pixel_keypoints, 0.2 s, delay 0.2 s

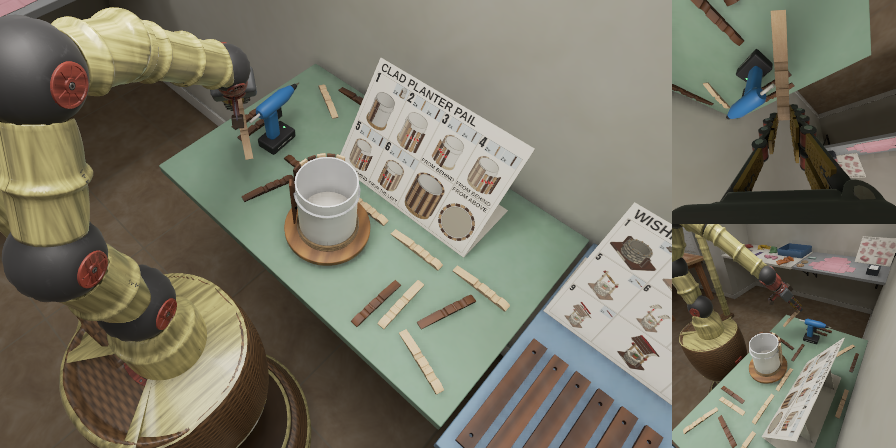R -233 -296 1139, -14 -5 99, -98 18 -12, 19. Base. Camera 1001, 0 -55 -83

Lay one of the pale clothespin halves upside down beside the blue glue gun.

R382311529381308518369313516
